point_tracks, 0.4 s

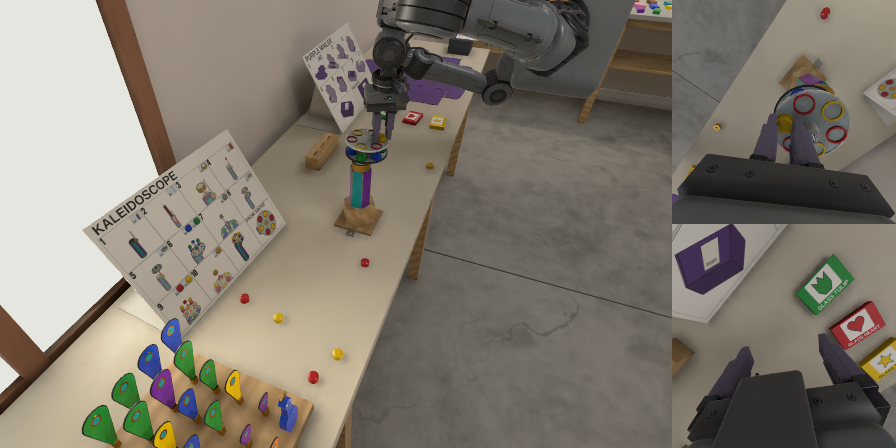R 182 -431 1500, -10 63 77, 84 -36 41, 94. L 117 -228 1037, 0 74 67, -99 8 -9, 21. Base. Camera 778, -1 -74 -67
0: (391.6, 75.3, 1.408)
1: (372.2, 109.0, 1.476)
2: (396.8, 101.4, 1.523)
10: (385.0, 87.0, 0.956)
11: (373.2, 133.2, 1.035)
12: (389.0, 132.2, 1.039)
base: (0.000, 0.000, 0.000)

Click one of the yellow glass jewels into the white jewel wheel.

0: (391.7, 75.3, 1.408)
1: (372.4, 109.0, 1.476)
2: (396.9, 101.3, 1.523)
10: (384.9, 87.8, 0.957)
11: (377.6, 133.7, 1.036)
12: (385.3, 133.2, 1.038)
